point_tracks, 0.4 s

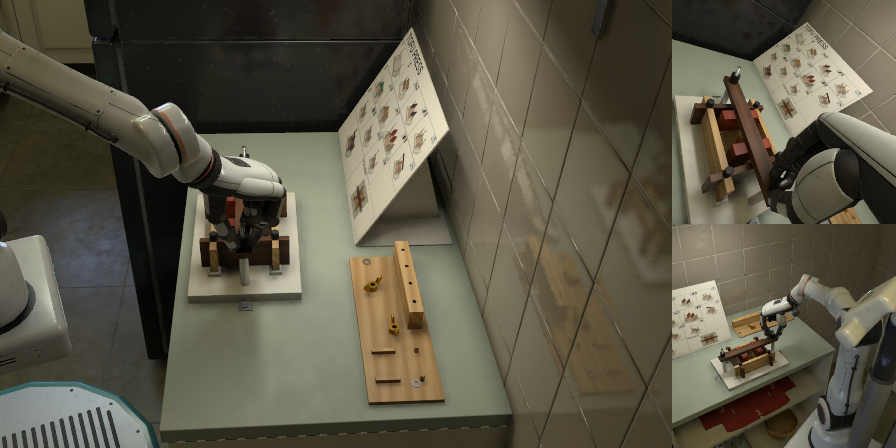R -157 18 1280, -1 78 62, 71 -43 55, 10, tips 21 46 177, 34 78 178, 9 77 179, -14 61 80, -31 59 72. Base. Camera 950, 3 -78 -62
0: (237.1, 175.8, 1.205)
1: (235.2, 237.8, 1.272)
2: (249.3, 229.9, 1.288)
3: (0.021, 0.046, 0.177)
4: (0.034, 0.078, 0.178)
5: (0.009, 0.077, 0.179)
6: (-0.014, 0.061, 0.080)
7: (-0.031, 0.059, 0.072)
base: (0.000, 0.000, 0.000)

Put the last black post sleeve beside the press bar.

0: (237.1, 175.8, 1.205)
1: (232.4, 239.4, 1.268)
2: (251.8, 228.4, 1.292)
3: (0.021, 0.040, 0.177)
4: (0.034, 0.086, 0.178)
5: (0.009, 0.086, 0.178)
6: (-0.014, 0.060, 0.082)
7: (-0.031, 0.058, 0.074)
